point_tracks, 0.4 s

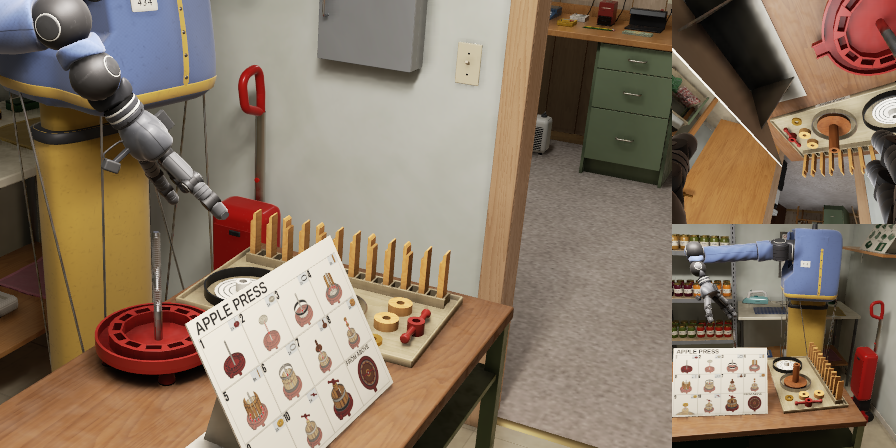R -235 -43 1615, 52 71 48, -50 -20 84, 152, tips 0 -92 177, 15 90 178, -15 90 178. Camera 948, 5 -93 -37
0: (150.8, 144.0, 1.557)
1: (215.2, 207.1, 1.542)
2: (175.8, 188.6, 1.687)
3: (0.000, -0.092, 0.177)
4: (0.015, 0.090, 0.178)
5: (-0.015, 0.090, 0.178)

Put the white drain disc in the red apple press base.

0: (196.7, 143.7, 1.571)
1: (268.9, 198.1, 1.566)
2: (207.4, 197.4, 1.693)
